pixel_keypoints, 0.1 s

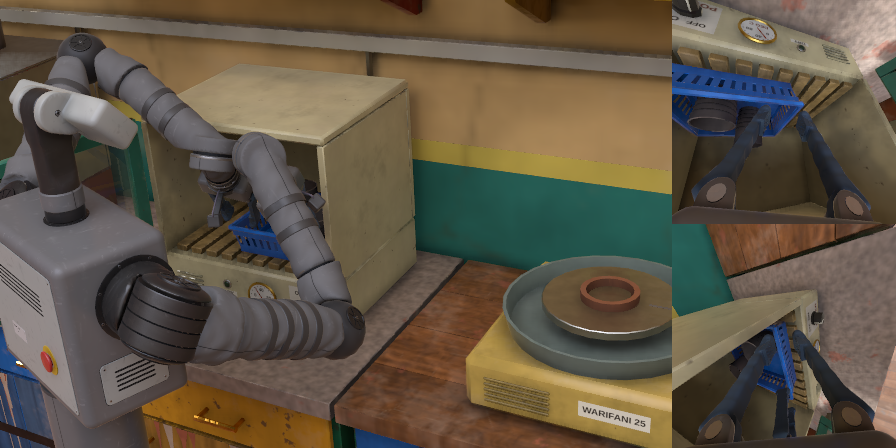R -58 19 1997, 31 55 78, -40 82 -41, 28. L -195 -19 2115, 12 44 89, -94 -23 24, 42. Camera 1112, -8 -90 -43

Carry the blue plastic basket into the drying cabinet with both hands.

R449472478475510479465541478 L392454479391491480420501480
